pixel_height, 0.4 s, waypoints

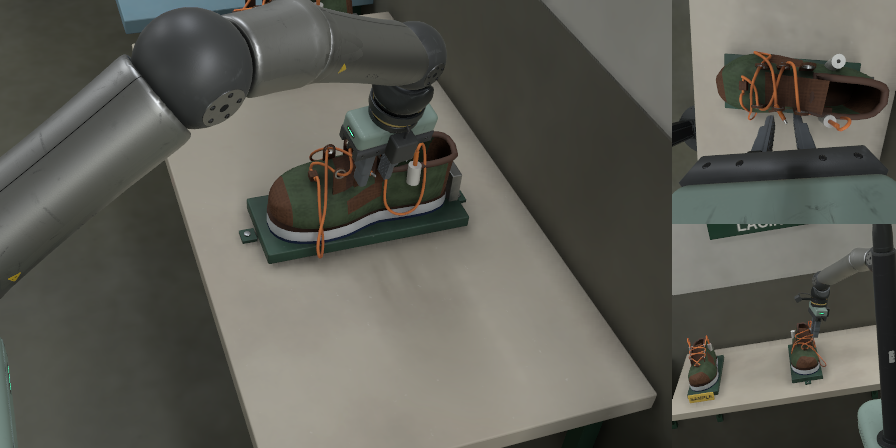R 90 798 971, -12 97 23, 89 0 46, 26. Camera 932, 3 68 74, 100 -5 0

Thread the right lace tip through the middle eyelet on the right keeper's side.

R372174129500499500500
